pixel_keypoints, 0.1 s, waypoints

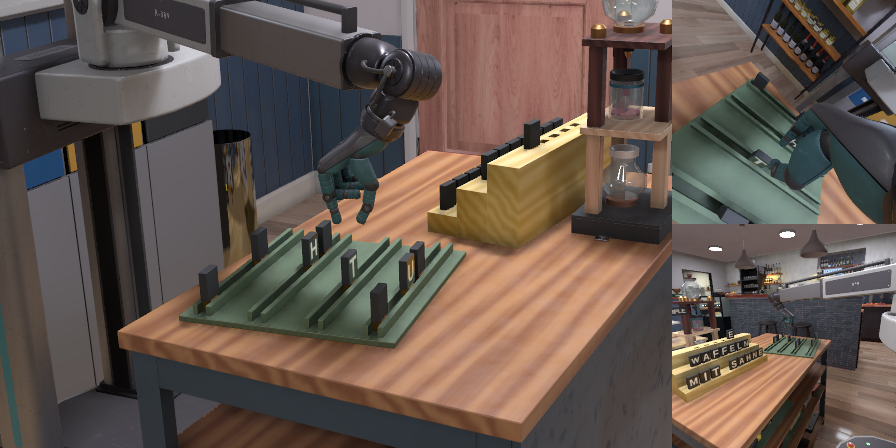R 19 -13 1652, 11 95 29, -93 0 36, 8, tips 16 29 121, 16 67 123, 7 36 86, -9 31 78, -18 32 70. Camera 664, -5 -94 -33

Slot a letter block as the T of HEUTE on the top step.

R504398504520514505504514504t500499500i500500500m500501500r500500500l500501502
